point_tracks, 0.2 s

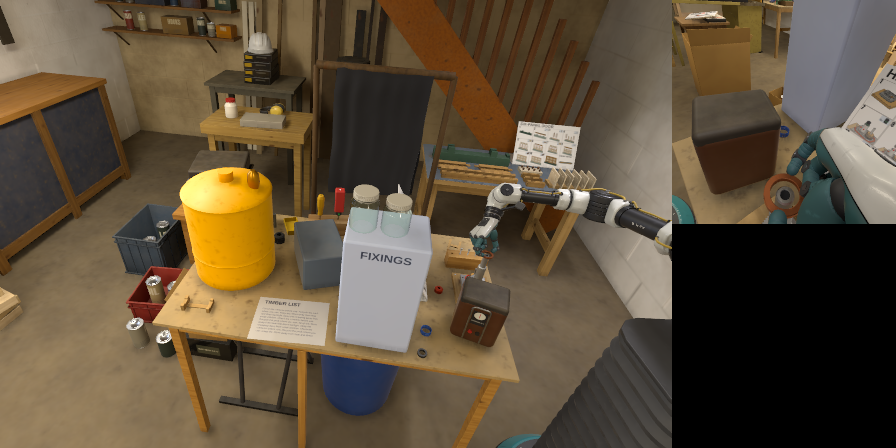R 547 115 1341, 15 98 12, -89 19 -41, 24, tips 16 20 107, 16 73 108, 6 45 65, -10 42 57, -22 41 52. Base. Camera 1038, 5 -82 -57
0: (483.1, 222.3, 1.326)
1: (490.9, 253.6, 1.350)
2: (482.1, 256.3, 1.332)
3: (0.016, 0.020, 0.107)
4: (0.016, 0.073, 0.108)
5: (0.006, 0.045, 0.065)
6: (-0.010, 0.042, 0.057)
7: (-0.022, 0.041, 0.052)
base: (0.000, 0.000, 0.000)

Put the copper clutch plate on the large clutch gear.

0: (482.0, 226.9, 1.337)
1: (488.0, 258.3, 1.358)
2: (482.2, 260.1, 1.345)
3: (0.016, 0.024, 0.106)
4: (0.018, 0.068, 0.106)
6: (-0.011, 0.042, 0.057)
